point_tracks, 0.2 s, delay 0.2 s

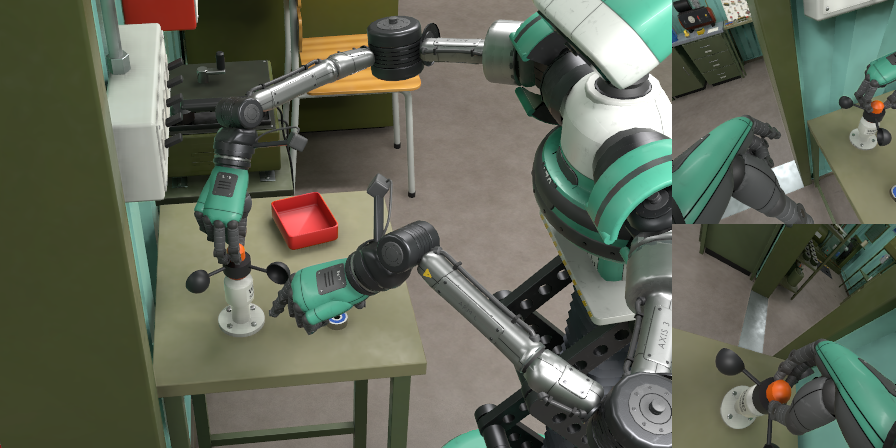R -164 41 1599, 1 78 63, -25 61 -75, 22, tips 16 28 124, 24 66 125, 6 65 124, -10 42 57, -22 42 51. L -26 114 1348, -4 46 89, 99 -10 10, 72, tips 15 12 123, 15 -106 124, 6 -44 74, -10 -40 67, -21 -39 60. Base. Camera 1176, 0 -79 -62
0: (229.0, 189.4, 1.523)
1: (238.7, 240.3, 1.615)
2: (230.3, 256.6, 1.583)
3: (0.016, 0.028, 0.124)
4: (0.024, 0.066, 0.125)
5: (0.006, 0.065, 0.124)
6: (-0.010, 0.042, 0.057)
7: (-0.022, 0.042, 0.051)
10: (318.2, 269.2, 1.242)
11: (349.0, 302.5, 1.352)
12: (282.5, 309.5, 1.343)
13: (0.015, 0.012, 0.123)
14: (0.015, -0.106, 0.124)
15: (0.006, -0.044, 0.074)
16: (-0.010, -0.040, 0.067)
17: (-0.021, -0.039, 0.060)
base: (0.000, 0.000, 0.000)

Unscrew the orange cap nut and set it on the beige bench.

0: (228.3, 189.6, 1.524)
1: (237.0, 239.6, 1.617)
2: (230.7, 258.2, 1.580)
3: (0.016, 0.026, 0.124)
4: (0.024, 0.068, 0.125)
5: (0.006, 0.069, 0.125)
6: (-0.009, 0.041, 0.057)
7: (-0.022, 0.041, 0.051)
10: (317.9, 269.4, 1.241)
11: (348.9, 302.7, 1.352)
12: (282.4, 309.7, 1.343)
16: (-0.010, -0.040, 0.066)
